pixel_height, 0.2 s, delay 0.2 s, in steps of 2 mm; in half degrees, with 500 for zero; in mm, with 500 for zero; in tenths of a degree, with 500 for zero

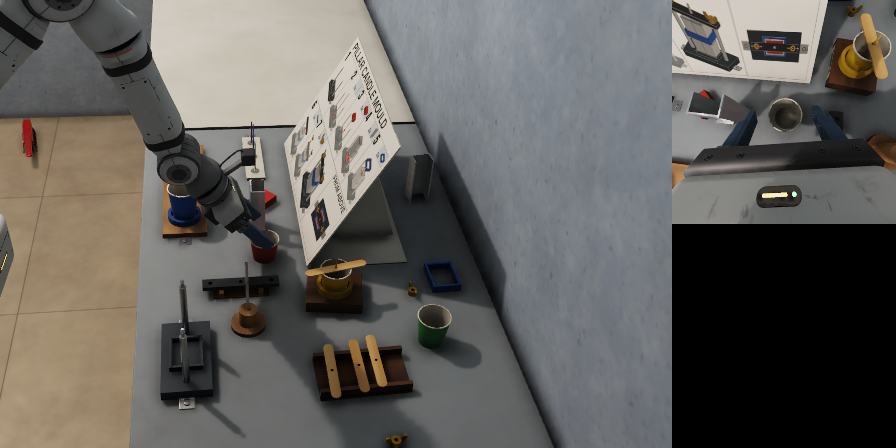R -84 951 1178, 59 79 20, 32 0 -95, 80. Base. Camera 1821, 4 62 78, 100 -6 0

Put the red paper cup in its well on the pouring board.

R265239420500500500491 B500500500
